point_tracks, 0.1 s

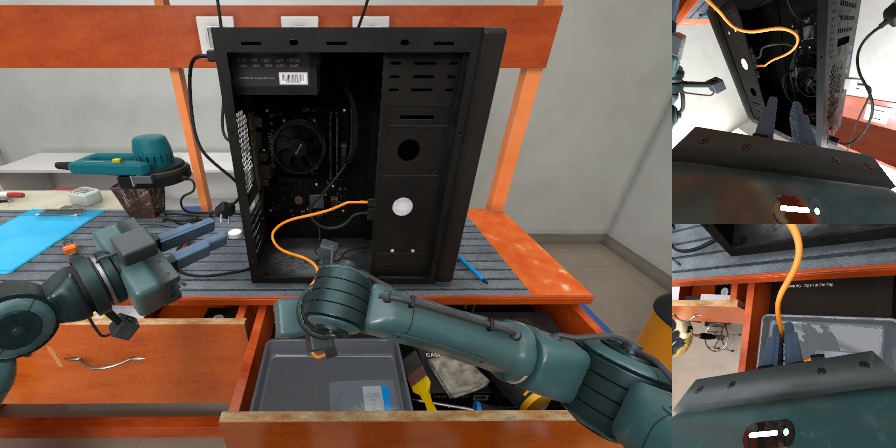R -53 165 515, -27 41 87, 95 -3 31, 4. L -175 14 440, 65 -37 66, -71 -61 36, 20. Base. Head 0 29. Camera 1360, 0 -88 -48
0: (319.4, 311.8, 0.410)
1: (295.5, 324.4, 0.511)
2: (309.9, 322.6, 0.518)
10: (115.0, 273.5, 0.360)
11: (202.5, 224.1, 0.447)
12: (218.8, 241.9, 0.433)
base: (0.000, 0.000, 0.000)
head: (0.001, 0.498)

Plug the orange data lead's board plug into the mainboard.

0: (335.9, 316.8, 0.399)
1: (299.0, 318.6, 0.499)
2: (313.0, 315.7, 0.509)
10: (115.2, 273.6, 0.360)
11: (202.7, 224.1, 0.447)
12: (218.9, 242.0, 0.433)
